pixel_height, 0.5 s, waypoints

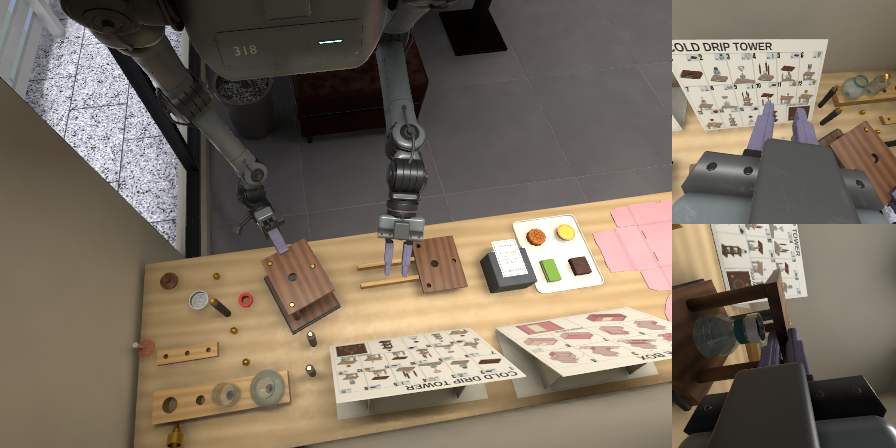R -142 988 384, 50 0 -86, 0 -100 0, 12. L 136 807 269, -7 59 -80, -99 5 12, 26. Base. Camera 1164, 0 90 43, 100 0 0

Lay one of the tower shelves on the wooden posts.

R283252160500500500488 L395269357 B500500500
